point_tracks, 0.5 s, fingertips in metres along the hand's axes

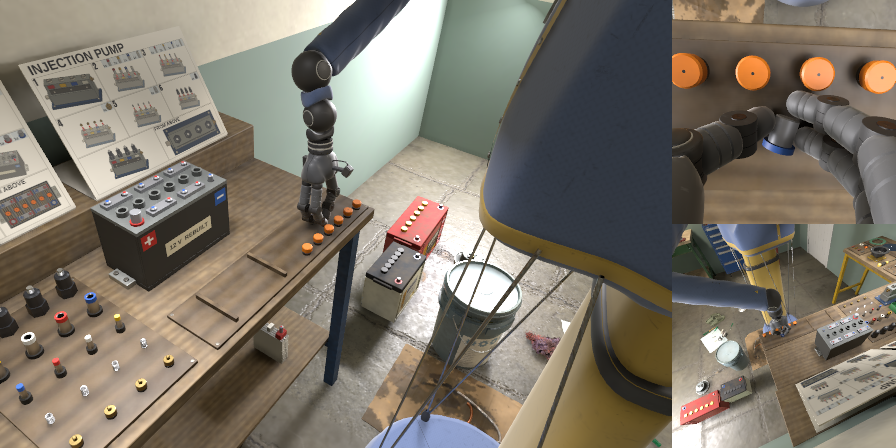R -37 -22 1196, 0 85 52, -55 43 -72, 11, tips 0 -18 176, 15 11 179, -15 20 178. Base. Camera 1565, 9 -79 -61
0: (319.8, 171.6, 1.134)
1: (324.0, 211.9, 1.208)
2: (317.0, 217.1, 1.185)
3 thumb: (0.000, -0.018, 0.176)
4 index: (0.015, 0.011, 0.179)
5 middle: (-0.015, 0.020, 0.178)
base: (0.000, 0.000, 0.000)

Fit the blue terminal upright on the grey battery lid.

0: (319.8, 171.7, 1.134)
1: (322.7, 212.8, 1.204)
2: (318.2, 216.1, 1.189)
3 thumb: (0.000, -0.010, 0.174)
4 index: (0.015, 0.006, 0.176)
5 middle: (-0.015, 0.011, 0.176)
